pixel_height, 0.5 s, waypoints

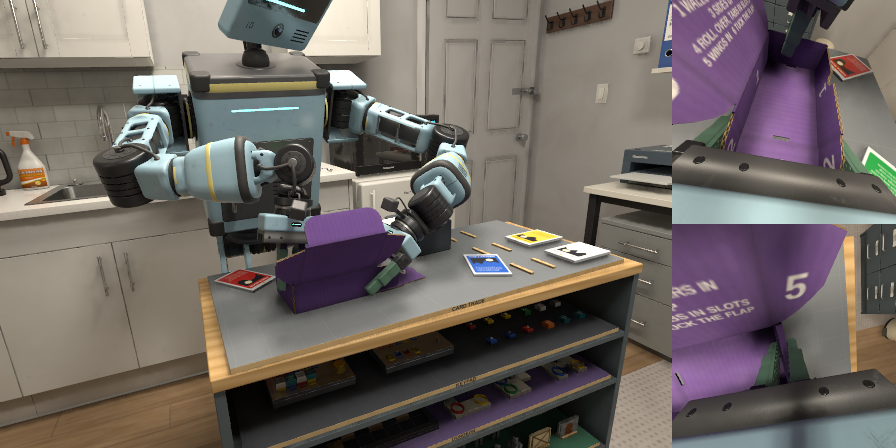R -101 290 641, -12 96 -23, -89 -21 -40, 13. L 26 317 714, -76 56 -34, -41 1 91, 105. Base. Camera 343, -2 28 96, 100 5 0

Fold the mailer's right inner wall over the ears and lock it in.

R287286046514500474494 L356277025499500500497 B499500500
